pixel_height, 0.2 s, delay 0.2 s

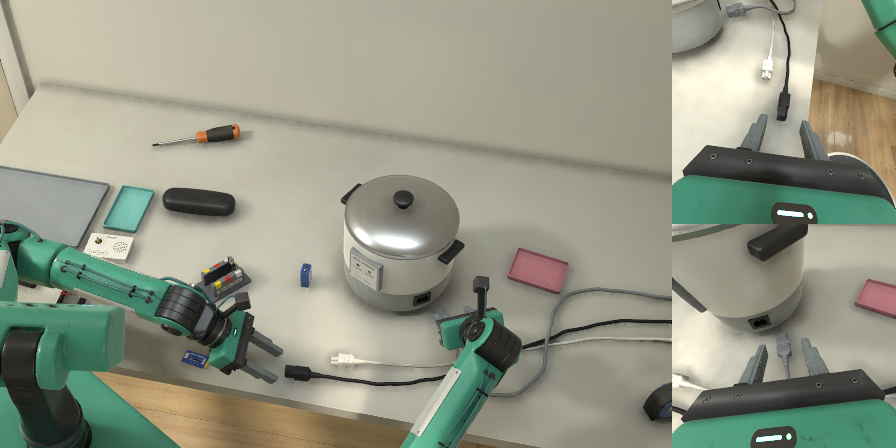R 237 1446 1079, -20 63 75, 96 -2 27, 50. L -101 1472 987, 75 66 -9, -13 0 -99, 49. Base. Camera 1511, 1 74 67, 100 -1 0

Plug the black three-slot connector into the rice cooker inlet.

R442304137516478490509 L283370018500500500495 B500500500
